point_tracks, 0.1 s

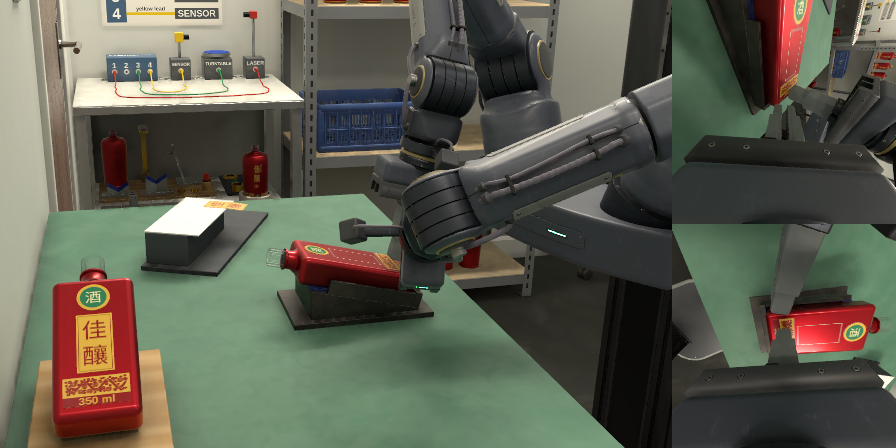R 83 35 1126, -25 94 25, -93 -16 -33, 0. L 97 44 1072, -5 25 97, 8 -96 25, 6. Base. Camera 1291, 2 -95 -32
0: (420.8, 163.9, 1.096)
1: (403.3, 250.3, 1.129)
2: (389.7, 248.1, 1.123)
10: (425.4, 235.5, 0.956)
11: (411.6, 247.8, 1.075)
12: (410.4, 267.6, 1.069)
base: (0.000, 0.000, 0.000)

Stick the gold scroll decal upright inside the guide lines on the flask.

0: (422.5, 170.0, 1.089)
1: (404.9, 256.8, 1.123)
2: (391.0, 254.6, 1.116)
10: (425.2, 235.6, 0.956)
11: (411.6, 247.2, 1.076)
12: (410.4, 268.5, 1.068)
